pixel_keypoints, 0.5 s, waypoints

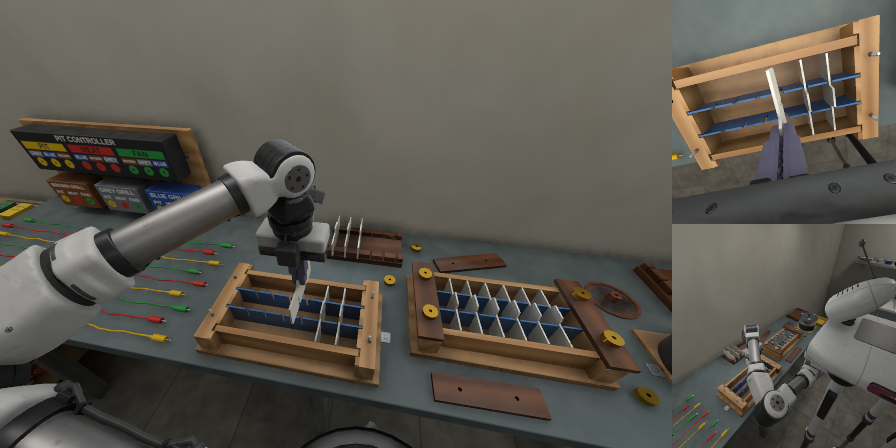R -69 100 482, 0 78 63, 99 10 -13, 2. Base. Camera 1410, 0 -78 -63

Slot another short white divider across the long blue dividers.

R459532559460596550469597552 B500500500
